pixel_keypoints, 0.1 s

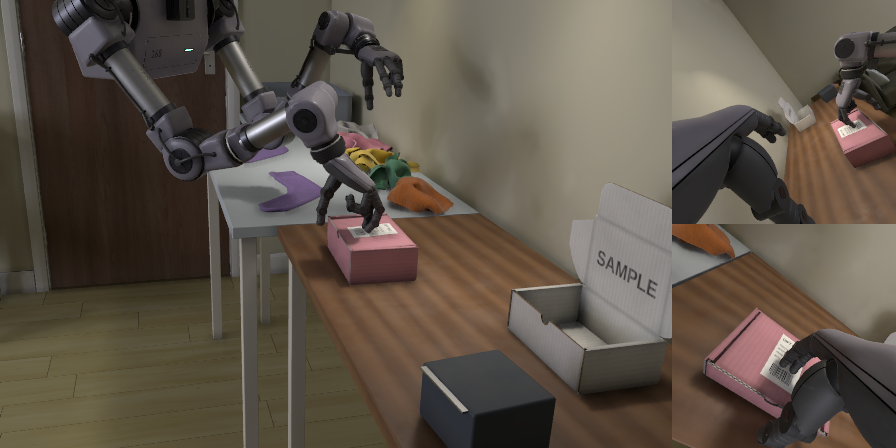R 17 -5 1313, -18 94 29, 96 11 25, 76, tips 15 1 125, 25 92 126, 5 92 125, -11 40 66, -27 38 59. L 103 -284 1560, 15 99 -5, -39 11 91, 96, tips 15 12 123, 26 -105 124, 5 -107 125, -11 -40 66, -27 -37 59. Base. Camera 508, 3 -95 -32

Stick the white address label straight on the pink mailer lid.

R521385492483473492534482493t500500500i500503500m500503500r500500500l500500499 L536235500t500500500i500500500m500500501r500499499l500500499 B500500500
